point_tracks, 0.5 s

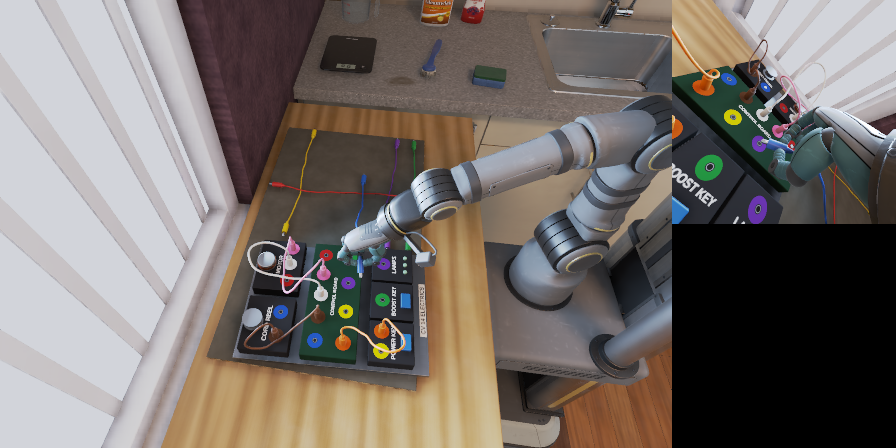R 43 75 736, -1 61 79, -100 -5 3, 2, tips 14 27 90, 15 47 92, 6 38 53. Base. Camera 1623, -1 -61 -79
0: (362.0, 224.1, 0.641)
1: (363.8, 263.6, 0.736)
2: (351.9, 263.0, 0.737)
3: (0.014, 0.027, 0.090)
4: (0.015, 0.047, 0.092)
5: (0.006, 0.038, 0.053)
base: (0.000, 0.000, 0.000)

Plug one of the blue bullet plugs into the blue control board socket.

0: (345.9, 278.3, 0.566)
1: (349.7, 286.5, 0.682)
2: (338.1, 286.1, 0.682)
3: (0.015, 0.033, 0.087)
4: (0.016, 0.041, 0.089)
